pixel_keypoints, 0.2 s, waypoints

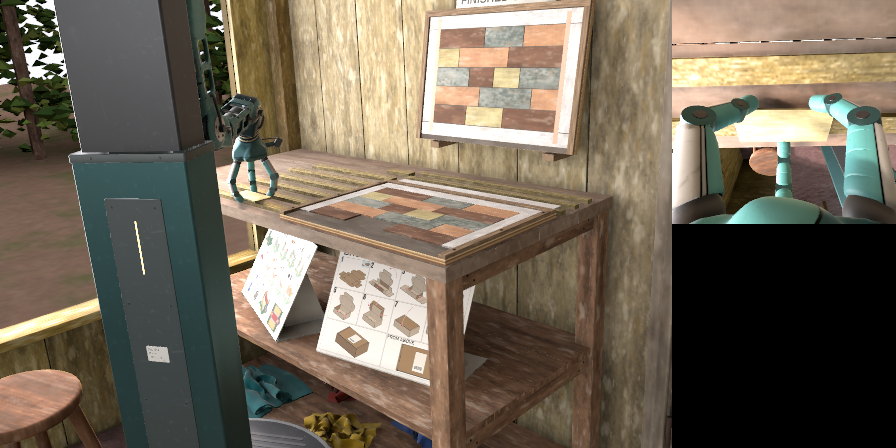R -216 -81 1791, 8 95 29, 16 28 -95, 69, tips 0 -42 152, 37 21 152, -38 22 152. Base. Camera 452, -8 -95 -29

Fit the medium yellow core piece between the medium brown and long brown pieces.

R415377493419440489421449497t500503500i496498499m505497499 B500500500
